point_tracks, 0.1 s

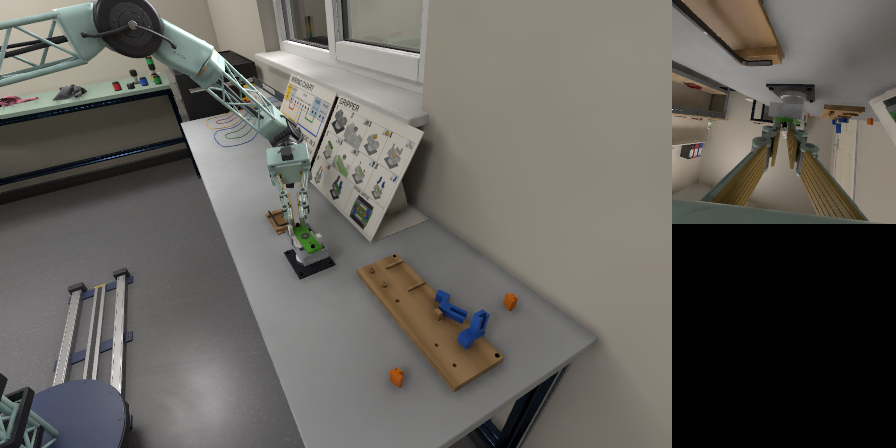R -99 -20 833, 17 75 -64, 98 -16 7, 14. Base. Camera 557, -8 -81 -58
0: (291.0, 182.7, 0.909)
1: (288.6, 216.3, 0.832)
2: (302.0, 214.1, 0.834)
base: (0.000, 0.000, 0.000)

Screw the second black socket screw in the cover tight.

0: (290.9, 182.0, 0.908)
1: (288.4, 215.6, 0.831)
2: (301.8, 213.4, 0.833)
